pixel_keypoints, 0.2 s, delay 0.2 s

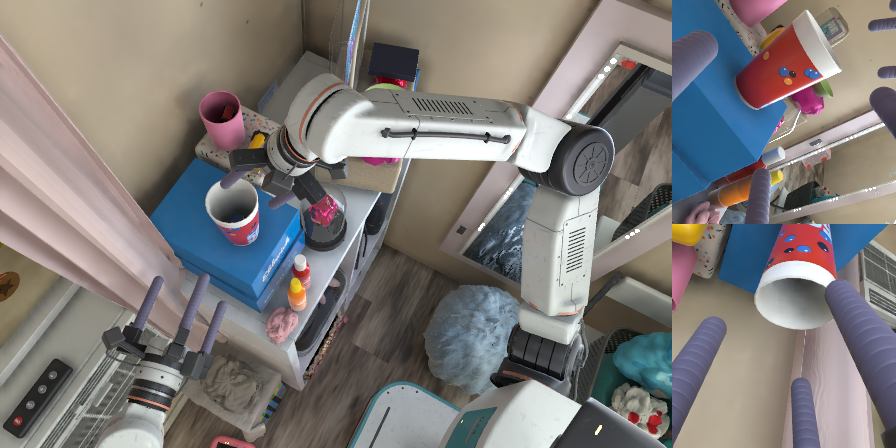R -129 -69 782, -51 22 83, 62 77 17, 79. L -234 110 815, 23 -84 48, 45 -35 -82, 116. Camera 1094, 4 -39 -92

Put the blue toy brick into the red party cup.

R525395538451379507501471539 L332702499370581499352610499
